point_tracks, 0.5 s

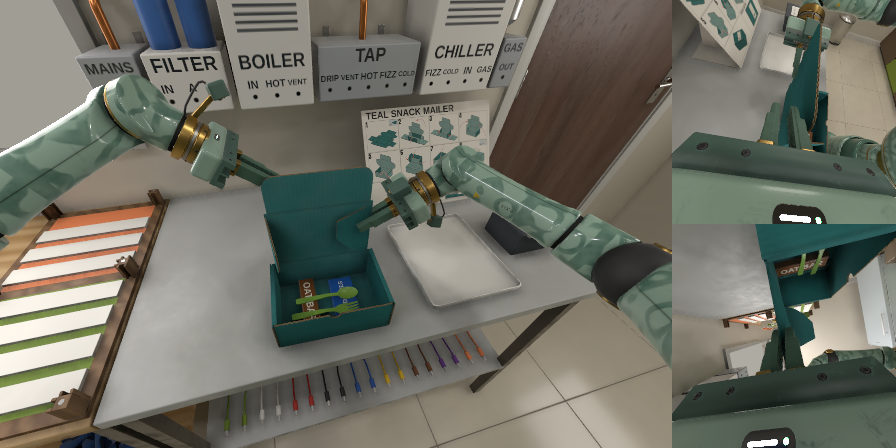R 54 -1 546, -86 49 17, 24 66 -71, 6. L -114 -78 473, 76 35 55, 23 64 -73, 13. Base. Head -14 42. Camera 1315, 0 -74 -67
0: (414.8, 192.7, 0.526)
1: (359.5, 218.3, 0.555)
2: (363.4, 226.6, 0.537)
10: (200.4, 144.5, 0.407)
11: (271.1, 184.2, 0.461)
12: (270.2, 174.5, 0.485)
base: (0.000, 0.000, 0.000)
head: (-0.243, 0.735)

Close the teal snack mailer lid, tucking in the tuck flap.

0: (418.2, 197.1, 0.517)
1: (361.5, 221.6, 0.547)
2: (364.5, 229.0, 0.534)
10: (252.5, 135.0, 0.361)
11: (311.8, 192.3, 0.426)
12: (308.4, 181.4, 0.450)
